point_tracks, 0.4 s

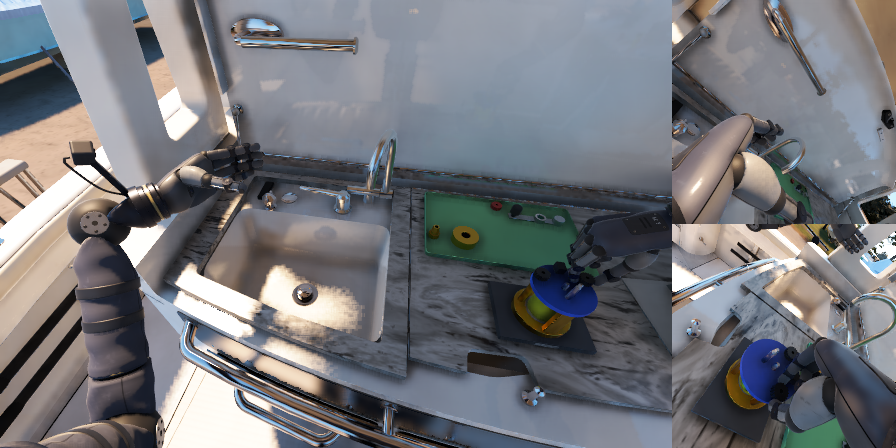R 420 90 504, 0 70 72, -98 -14 14, 11, tips 15 28 124, 15 64 126, 6 43 74, -10 40 66, -21 39 59. L -145 -93 492, 100 -6 -4, 1 66 -75, 96, tips 15 12 123, 21 -106 124, 4 -106 125, -13 -107 122, -28 -104 102. Base. Camera 544, 0 -70 -72
0: (637.8, 227.4, 0.418)
1: (596.1, 278.2, 0.501)
2: (576.1, 275.1, 0.506)
3: (0.015, 0.028, 0.124)
4: (0.015, 0.064, 0.126)
5: (0.006, 0.043, 0.074)
6: (-0.010, 0.040, 0.066)
7: (-0.021, 0.039, 0.059)
10: (174.6, 171.3, 0.496)
11: (238.3, 186.5, 0.448)
12: (253.2, 149.2, 0.535)
13: (0.015, 0.012, 0.123)
14: (0.021, -0.106, 0.124)
15: (0.004, -0.106, 0.125)
16: (-0.013, -0.107, 0.122)
17: (-0.028, -0.104, 0.102)
base: (0.000, 0.000, 0.000)

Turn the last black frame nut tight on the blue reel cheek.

0: (637.9, 227.9, 0.417)
1: (592.3, 277.5, 0.503)
2: (579.9, 276.8, 0.504)
3: (0.015, 0.036, 0.122)
4: (0.016, 0.054, 0.123)
5: (0.006, 0.043, 0.072)
6: (-0.010, 0.040, 0.065)
7: (-0.021, 0.039, 0.058)
10: (174.3, 171.3, 0.496)
11: (238.0, 186.6, 0.447)
12: (253.0, 149.2, 0.534)
